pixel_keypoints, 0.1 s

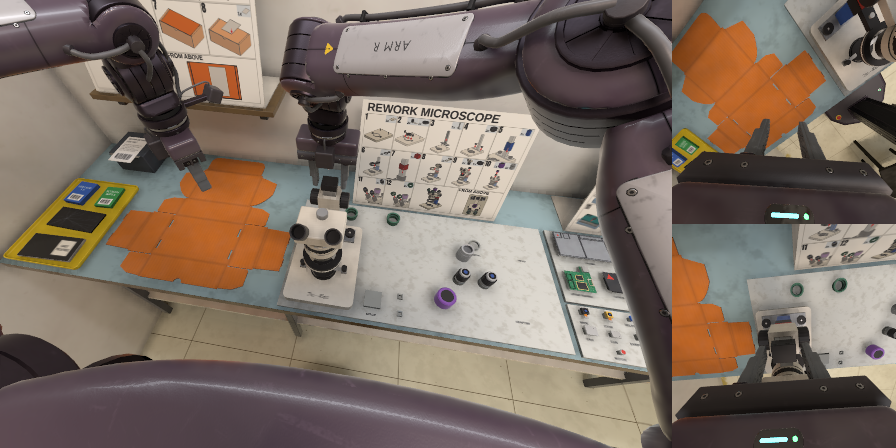R -13 -92 592, 0 57 82, 99 14 -10, 49. L -275 -94 560, 0 57 82, 58 67 -47, 40. Base. Camera 671, 0 -57 -82

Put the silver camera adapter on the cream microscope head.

R493349464479421470512426470 L335353500369442500359416500 B500500500
